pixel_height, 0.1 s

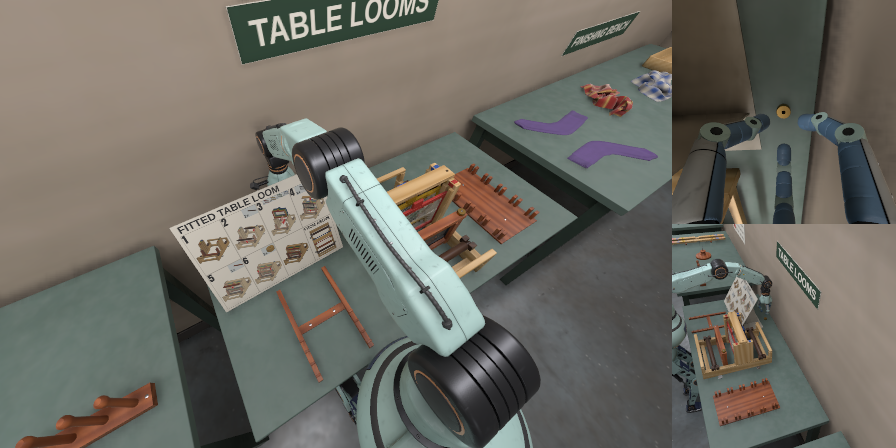R -182 700 614, -1 100 0, 0 0 100, 38, tips 0 -27 147, 23 13 147, -23 14 147. Base. Head -31 54. Camera 778, 0 81 59, 100 0 0

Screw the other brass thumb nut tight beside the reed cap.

R286201067500499500501t500500500i500500500m500500500 B500500500
